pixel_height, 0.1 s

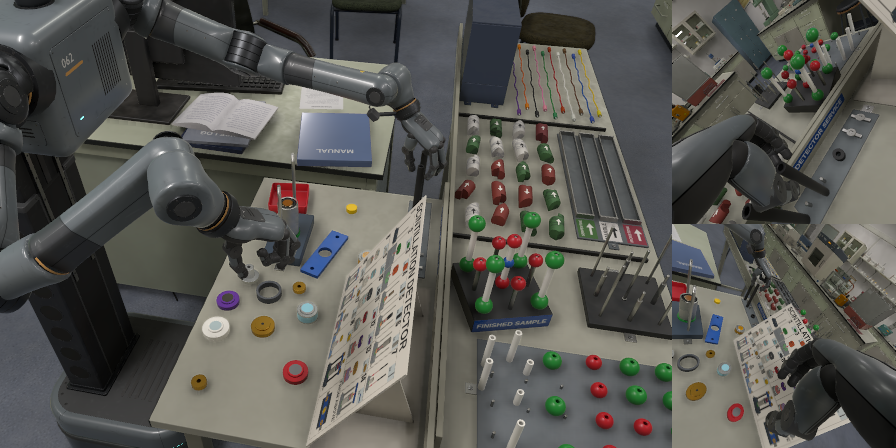R -108 641 641, 0 100 -1, 87 0 49, 44, tips 16 16 123, 26 77 124, 6 77 125, -13 41 66. L 217 802 1126, 1 100 1, -83 0 56, 29, tips 17 -24 123, 26 -70 125, 6 -69 124, -13 -40 67. Base. Camera 958, 1 66 75, 100 -2 0

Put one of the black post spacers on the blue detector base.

R260262317500500500501t500500500i500499500m500500500r500500500 L420169156500500500494t500496500i500504500m500504500r500499500 B500500500
